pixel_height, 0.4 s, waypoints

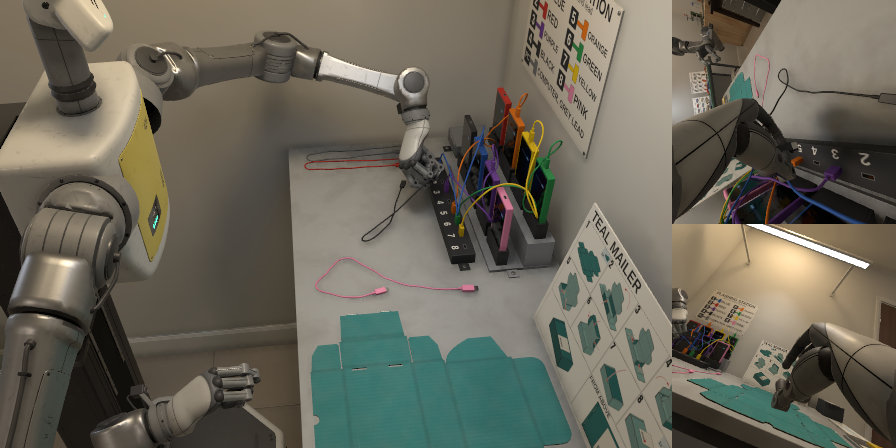R -178 925 663, 81 44 38, 47 -88 2, 9, tips 17 33 122, 18 68 124, 7 47 81, -11 44 71. L 195 931 1231, 62 75 -23, 62 -29 73, 1, tips 18 -39 121, 19 -64 122, 7 -49 68, -11 -47 60. Base. Camera 1025, -3 65 76, 100 4 0

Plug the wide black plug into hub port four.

R254385100t500500500i500500500m500500500r500500500 L445185078465461478499t504468483i507529481m500500500r500500500 B500500500
